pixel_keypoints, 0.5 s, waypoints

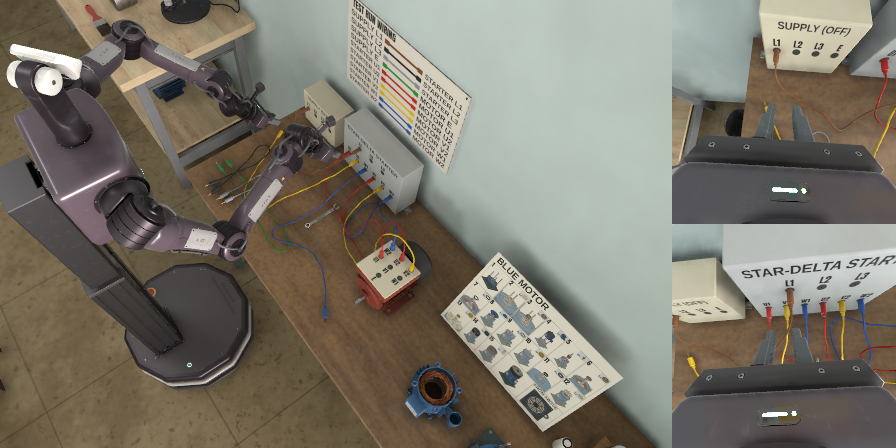R -7 -234 1645, 48 8 87, 60 70 -39, 23. L -216 -367 1781, 53 4 85, 58 71 -40, 23. Base. Camera 1520, 0 -49 -87

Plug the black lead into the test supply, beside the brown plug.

R443390491460395492468408492 L373388451404403453398389453 B500500500
